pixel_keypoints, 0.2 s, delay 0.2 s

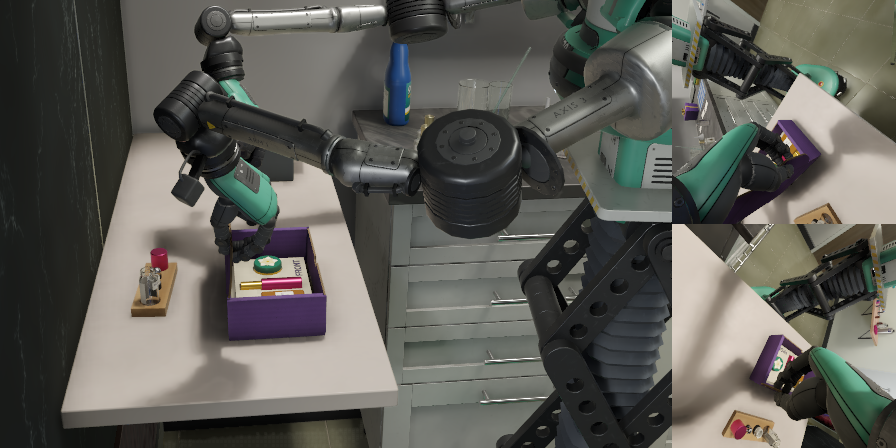R -168 -85 1325, -39 92 7, 92 39 -1, 0, tips 15 39 124, 23 52 124, 5 55 125, -10 42 56, -22 41 51. L -136 30 1080, -37 63 69, -93 -26 -26, 0, tips 16 -43 124, 24 -58 124, 5 -55 125, -10 -42 56, -22 -42 51. Base. Camera 660, 2 -90 -44

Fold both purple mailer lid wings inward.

R427313497390414501401422500t502516494i498492496m500490495r499502499l501499501 L428438504388529499407535502t502482492i499507498m500509495r500500500l500500500 B500500500
